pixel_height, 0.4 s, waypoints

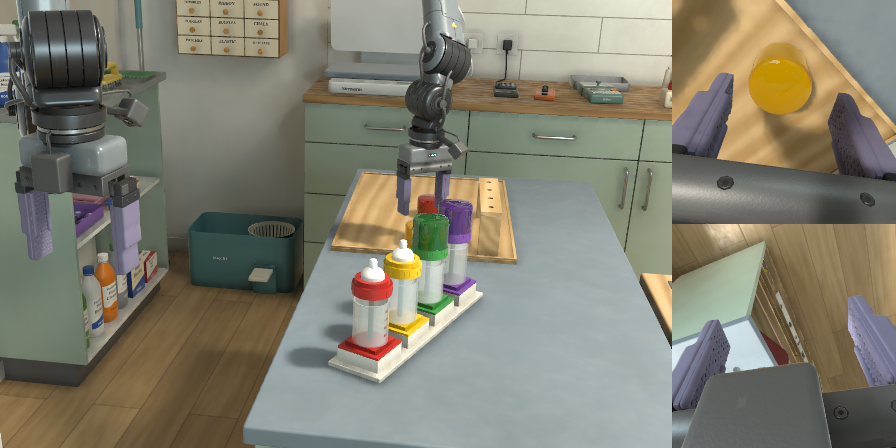R -256 324 780, 0 100 0, -95 0 32, 94. L 178 512 1503, 0 100 0, -90 0 -44, 74. Base. Camera 605, 1 35 94, 100 -2 0

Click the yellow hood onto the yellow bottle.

R082251282 L421205090500500500500 B500500500
